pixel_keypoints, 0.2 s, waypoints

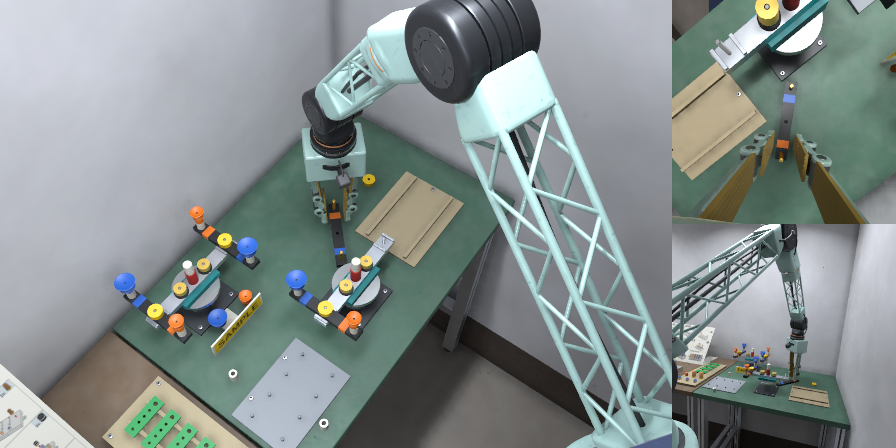R -2 -30 1527, 1 55 83, -99 11 -5, 38. Base. Camera 1312, -1 -55 -84

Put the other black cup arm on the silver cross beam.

R497438512511484511485488511 B500500500
